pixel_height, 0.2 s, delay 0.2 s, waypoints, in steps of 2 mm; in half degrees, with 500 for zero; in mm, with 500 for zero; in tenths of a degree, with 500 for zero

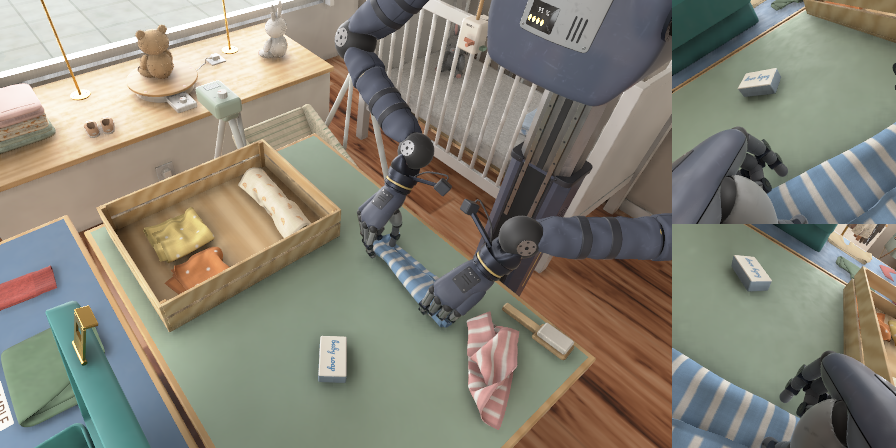R 127 773 669, 13 99 -11, -83 5 -56, 24, tips 15 20 124, 15 73 125, 6 44 74, -10 40 66, -22 39 60. L 226 775 527, -7 98 20, 84 -5 55, 27, tips 15 -18 124, 15 -76 125, 6 -44 74, -10 -40 67, -22 -39 59. Base. Camera 1604, 2 72 69, 100 -3 0

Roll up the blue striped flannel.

R381249411500500500501t500500500i500501500m500500500r501500500l500500500 L435305410500500500501t500500500i500500500m500500499r500500500l500499499 B500500501
